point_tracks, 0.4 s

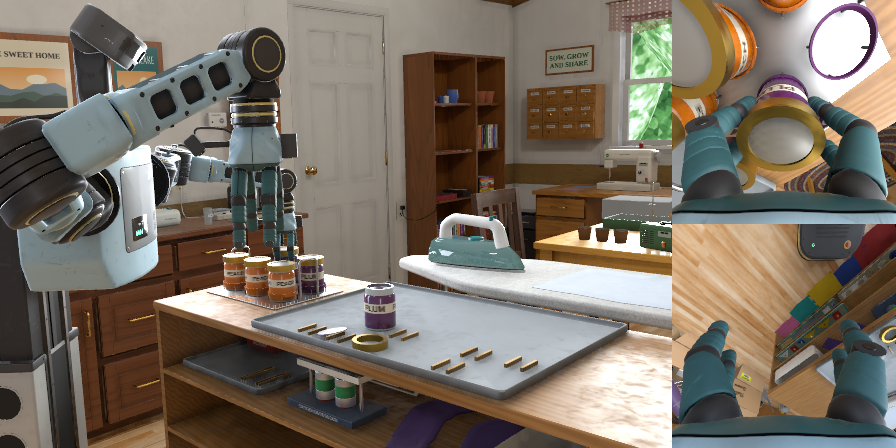R -99 7 897, 4 99 14, 0 -14 99, 112, tips 19 -66 131, 19 66 131, -19 66 131, -19 -66 131. L -138 100 1900, 4 99 14, 3 -14 99, 50, tips 19 31 130, 19 -36 131, -19 -36 131, -19 31 131. Base. Camera 445, -4 -99 -14
0: (254.4, 135.9, 0.880)
1: (253.4, 236.3, 0.832)
2: (264.6, 221.2, 0.962)
3: (0.019, -0.066, 0.131)
4: (0.019, 0.066, 0.131)
5: (-0.019, 0.066, 0.131)
6: (-0.019, -0.066, 0.131)
10: (283.1, 216.1, 1.884)
11: (286.5, 256.6, 1.935)
12: (284.1, 261.4, 1.866)
13: (0.019, 0.031, 0.130)
14: (0.019, -0.036, 0.131)
15: (-0.019, -0.036, 0.131)
16: (-0.019, 0.031, 0.131)
base: (0.000, 0.000, 0.000)

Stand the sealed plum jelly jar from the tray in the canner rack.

0: (254.2, 135.8, 0.880)
1: (253.1, 236.3, 0.832)
2: (264.3, 221.1, 0.962)
10: (283.2, 220.4, 1.885)
11: (286.4, 261.3, 1.929)
12: (284.4, 265.2, 1.874)
13: (0.018, 0.005, 0.122)
14: (0.021, 0.007, 0.115)
15: (-0.017, 0.006, 0.115)
16: (-0.018, -0.008, 0.114)
